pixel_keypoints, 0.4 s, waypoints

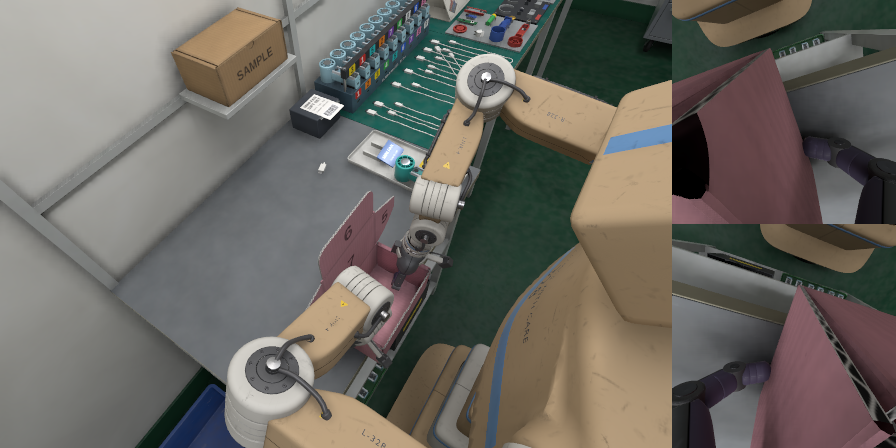R 144 122 929, -14 53 84, -33 78 -54, 7, tips 0 -19 130, 0 5 130. L 37 246 850, -4 41 91, -76 58 -30, 8, tips 0 23 131, 0 -1 131. Base. Camera 1644, -7 -58 -81

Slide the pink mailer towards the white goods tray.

R560529516547560512546570516t500505498i500496498 L506641516500658517507650514t500496499i500501499 B500500500
